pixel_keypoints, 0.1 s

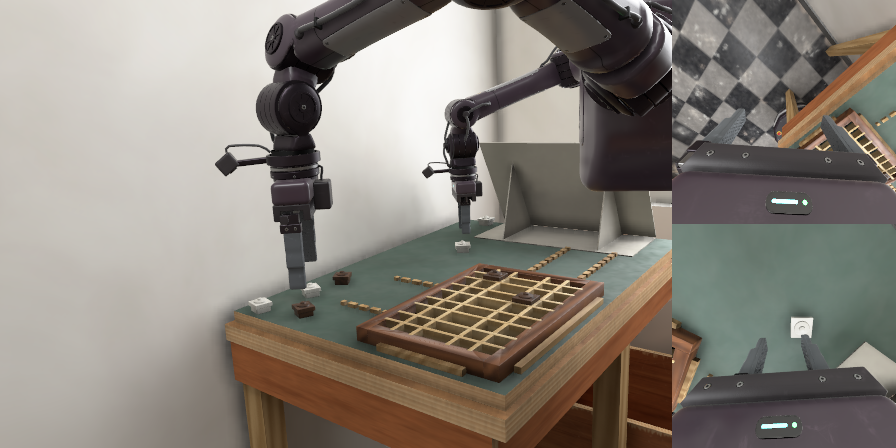R 328 6 1510, 7 97 22, 8 -22 97, 49. L -43 55 796, 8 97 22, 8 -22 97, 110. Base. Camera 462, -8 -97 -22

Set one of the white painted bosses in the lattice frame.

R622437520624509521623499519 L459428500 B500500500
